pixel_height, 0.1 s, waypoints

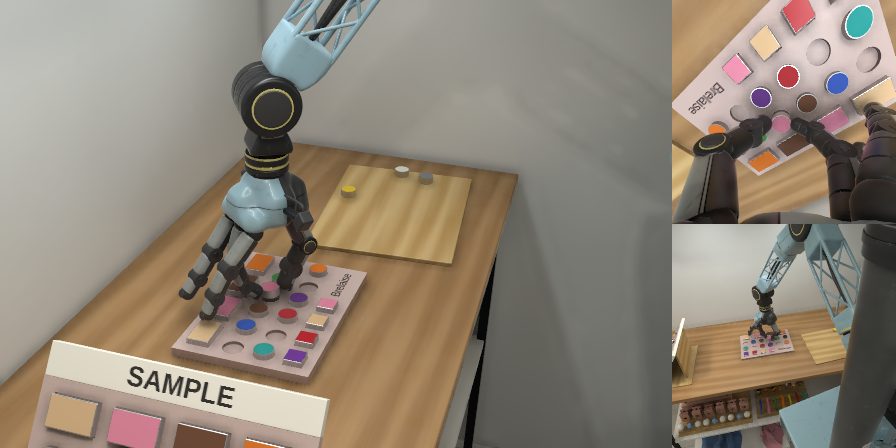R -81 652 1085, 0 100 0, -84 0 -54, 24, tips 0 -28 176, 30 108 169, 0 19 178, -30 111 168. Camera 694, 1 46 89, 100 -3 0

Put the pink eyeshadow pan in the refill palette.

R267283038500501500485t500502499i500500500m500497499r500502498
